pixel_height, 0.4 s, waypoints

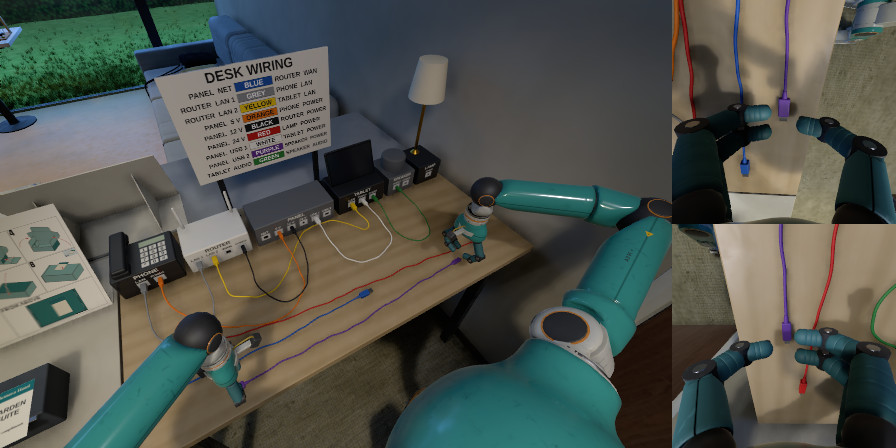R 355 703 548, 1 100 -1, -51 1 86, 21, tips 0 -20 130, 12 18 130, -12 18 131. L -229 705 206, 0 100 0, 51 0 -86, 24, tips 0 21 130, 12 -20 131, -12 -20 131. Base. Camera 754, -1 72 69, 100 1 0

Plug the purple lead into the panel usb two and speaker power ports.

R453262002501501501499t500501500i500500500m500500500 L241384002500500500499t500500500i500500500m500500500
